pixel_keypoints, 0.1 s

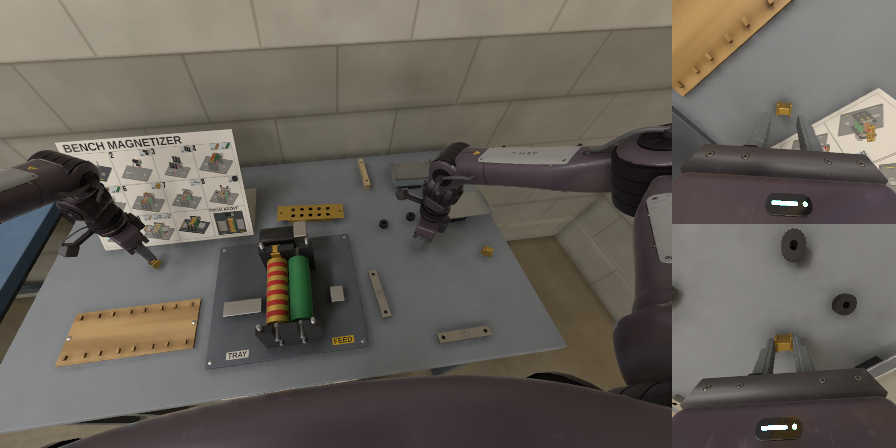R 240 44 783, 0 58 81, 42 -74 53, 25. L -500 75 713, 0 59 81, -85 -43 31, 37. Base. Camera 1509, 0 -59 -81

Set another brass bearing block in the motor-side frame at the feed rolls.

R595481495581527498584512493 L279502501 B500500500
